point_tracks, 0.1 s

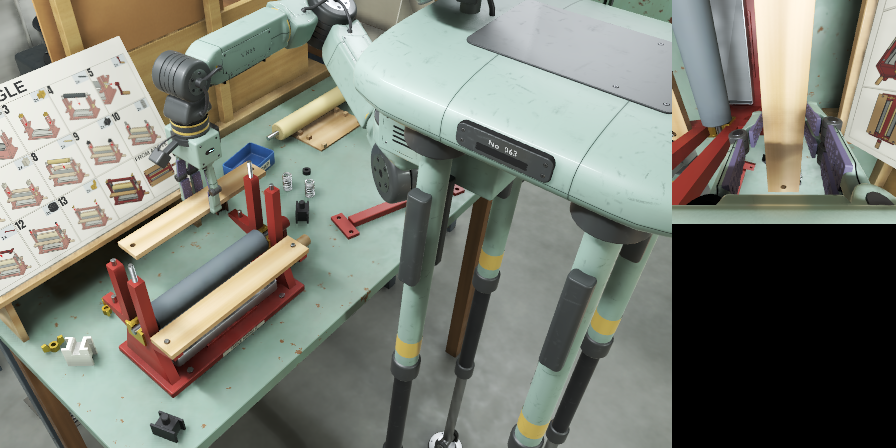R -244 -51 1181, 0 74 67, -76 -44 48, 51. Base. Camera 928, 0 -74 -67
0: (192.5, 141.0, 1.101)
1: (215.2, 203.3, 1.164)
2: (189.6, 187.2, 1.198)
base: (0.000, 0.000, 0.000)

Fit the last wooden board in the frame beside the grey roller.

0: (186.2, 154.0, 1.080)
1: (207.7, 215.7, 1.145)
2: (185.5, 200.9, 1.175)
